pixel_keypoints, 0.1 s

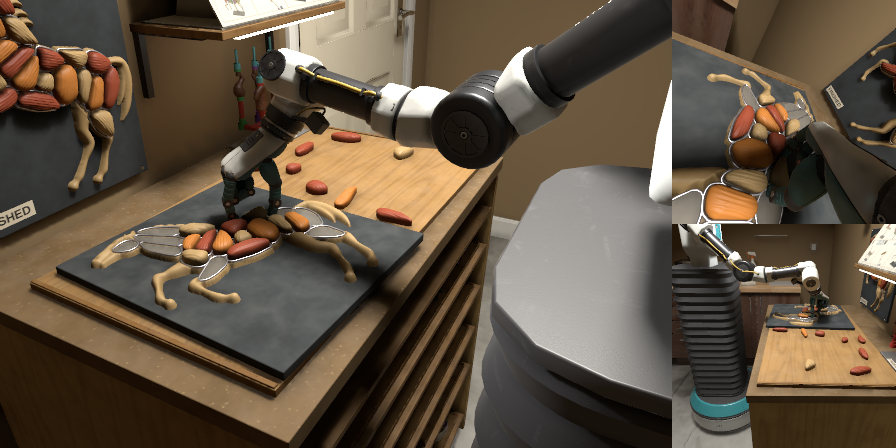R -138 -16 919, 1 88 48, -92 20 -35, 30, tips 16 13 124, 15 72 125, 7 45 63, -10 43 56, -22 42 50. Base. Camera 471, -1 -88 -47

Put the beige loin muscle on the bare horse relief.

R409382500432480501400489499t500500500i501504500m500500500r500500500l501500500 B500500500
